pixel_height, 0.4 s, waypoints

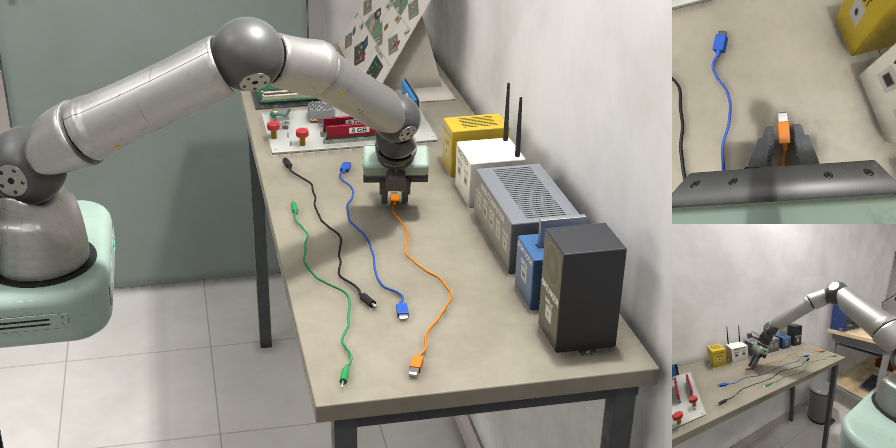R 89 875 1798, 1 87 50, 100 0 -2, 25. Base. Camera 893, -1 46 89, 100 2 0

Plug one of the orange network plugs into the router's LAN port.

R394190026500504500476 B500500500
